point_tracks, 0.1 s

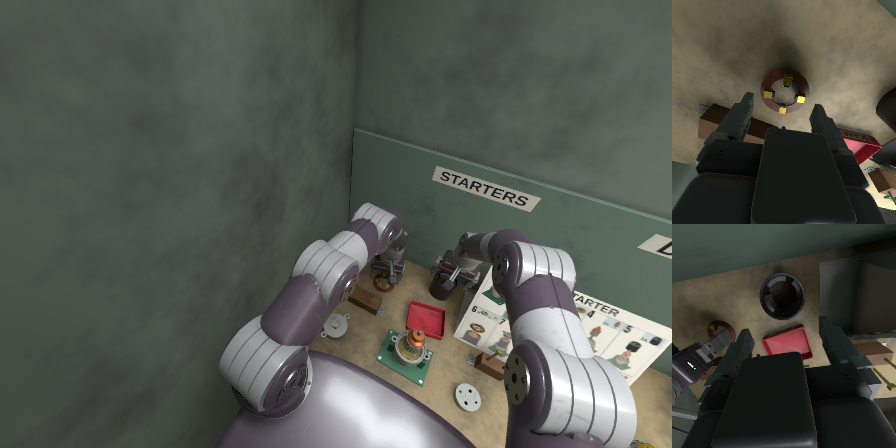R 366 172 876, 7 52 85, 87 38 -31, 94. L 178 193 992, 0 66 75, 97 17 -15, 82. Base. Camera 929, 0 -66 -76
0: (460.8, 261.6, 0.774)
1: (431.4, 269.1, 0.894)
2: (467.1, 284.5, 0.859)
10: (388.9, 257.3, 0.902)
11: (398.2, 278.9, 0.985)
12: (370.1, 273.3, 1.000)
base: (0.000, 0.000, 0.000)

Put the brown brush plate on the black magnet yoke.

0: (459.4, 259.9, 0.811)
1: (432.1, 266.5, 0.933)
2: (466.3, 281.0, 0.897)
10: (388.7, 257.4, 0.904)
11: (397.9, 278.8, 0.987)
12: (369.9, 273.2, 1.002)
